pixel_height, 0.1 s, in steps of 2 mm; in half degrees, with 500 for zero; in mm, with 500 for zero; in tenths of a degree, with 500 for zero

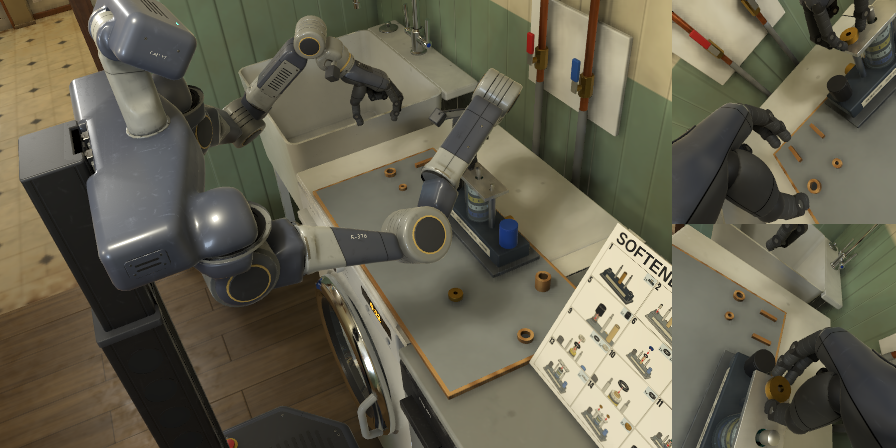R 156 812 1133, 0 100 -1, -20 1 98, 24, tips 16 27 125, 24 66 126, 6 66 126, -10 40 65, -21 39 59. L -22 774 1279, 0 100 0, -99 0 -12, 60, tips 15 -9 124, 24 -84 125, 7 -85 126, -10 -40 66, -21 -40 59. Base. Camera 1839, -9 64 76, 99 15 0

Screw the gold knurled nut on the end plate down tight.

R466157513500528499485t499507498i500498499m500498499r500500500l500500500 L376116533500500500501t500500500i500500500m500501500r500500500l499500500 B500500500
